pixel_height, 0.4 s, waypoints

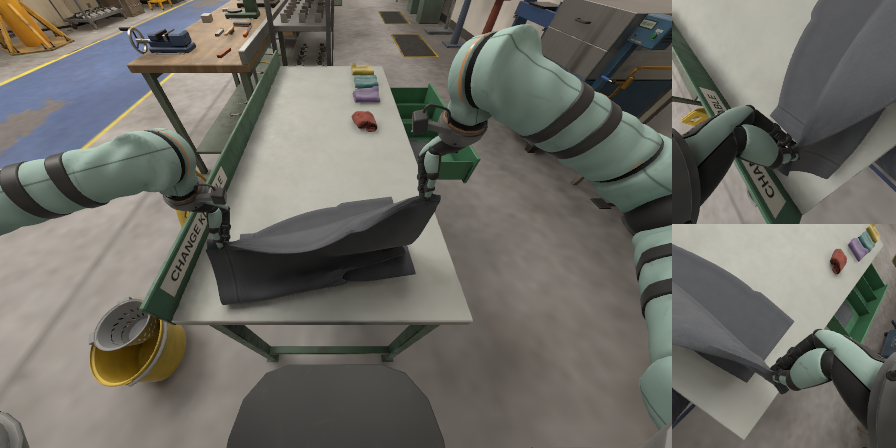R 170 299 307, 1 89 -45, 0 45 89, 0, tips 11 35 104, 18 41 105, 4 41 105. L -237 392 258, 0 87 -50, 1 -50 -87, 0, tips 13 -30 105, 18 -41 105, 3 -42 105. Base. Head 0 45. Camera 749, 0 79 61, 100 0 0

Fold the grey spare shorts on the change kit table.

R432203457498500500500t507537476i495473483m501487492 L219249356500500500500t506459475i496528483m502514492 B500500500
